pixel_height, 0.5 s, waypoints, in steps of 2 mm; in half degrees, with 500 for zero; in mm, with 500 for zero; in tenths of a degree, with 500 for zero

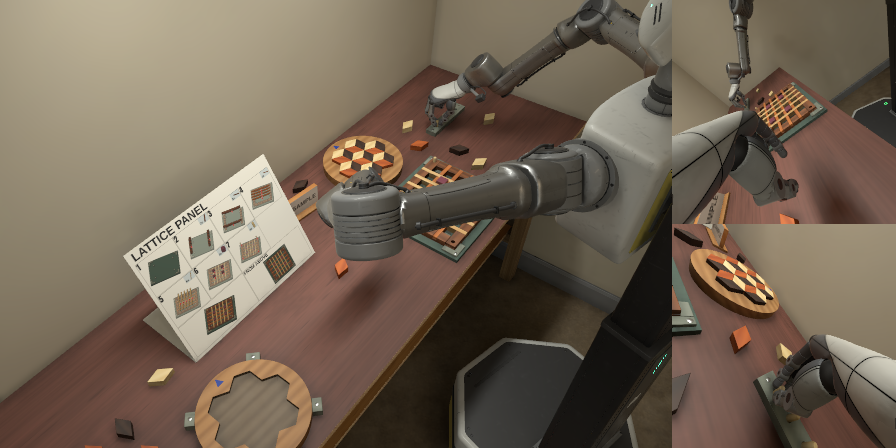R 309 1128 1568, -4 100 9, -99 -5 15, 1, tips 17 41 134, 26 59 136, 7 57 135, -11 43 69. L 75 1033 948, 3 100 4, -63 5 -78, 21, tips 14 -25 134, 17 -77 136, 7 -47 80, -11 -43 71. Base. Camera 1966, -1 71 70, 100 2 0

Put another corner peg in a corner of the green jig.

R438114431500500499499t501506498i499493498m500497499r500501494 L375242466500500500501t500500500i500500500m500500500r500500499 B500500500
